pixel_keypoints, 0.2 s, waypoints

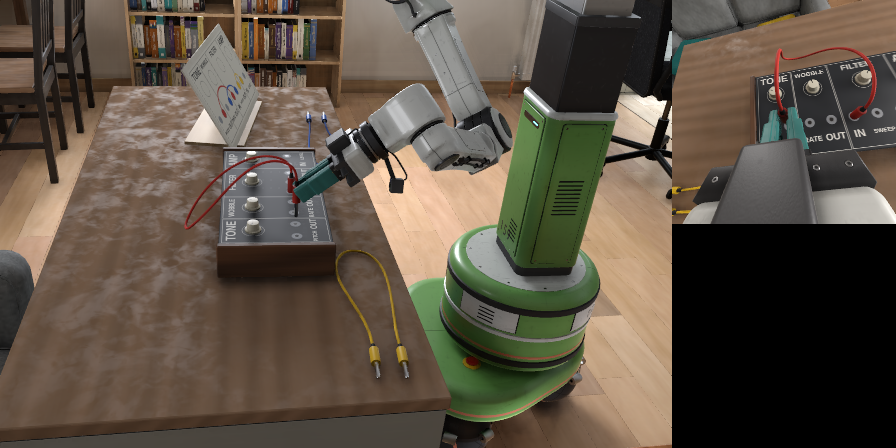R -55 -58 1142, -81 54 20, -13 -51 85, 13. Base. Camera 655, 6 -86 -50

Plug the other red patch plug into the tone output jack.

R525387500467451505466442495 B500500500
